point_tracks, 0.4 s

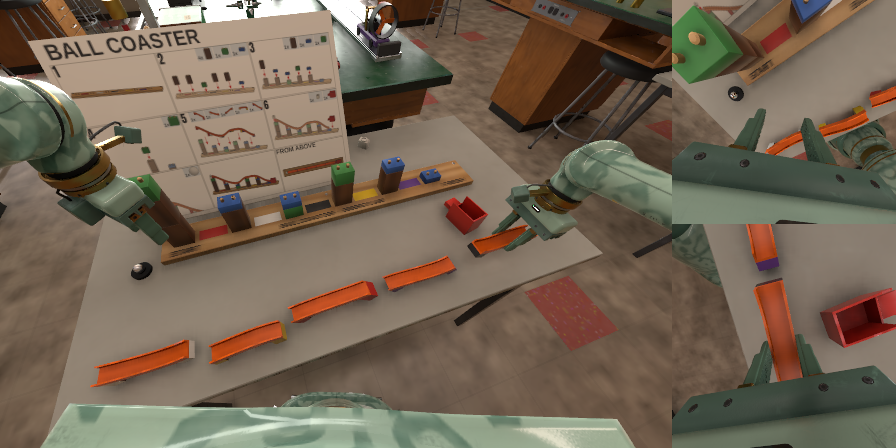R 388 34 583, -23 63 75, -31 -77 56, 32. L -326 11 436, 1 58 81, 89 36 -26, 50. Base. Head 1 54. Camera 1321, 0 -59 -81
0: (548.4, 201.9, 0.493)
1: (511.9, 247.2, 0.568)
2: (496.4, 228.9, 0.597)
10: (90.5, 178.9, 0.338)
11: (160.4, 236.9, 0.427)
12: (131.8, 221.8, 0.445)
base: (0.000, 0.000, 0.000)
head: (0.023, 0.944)

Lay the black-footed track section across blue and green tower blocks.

0: (569.0, 182.0, 0.450)
1: (524.2, 231.5, 0.528)
2: (511.3, 217.5, 0.550)
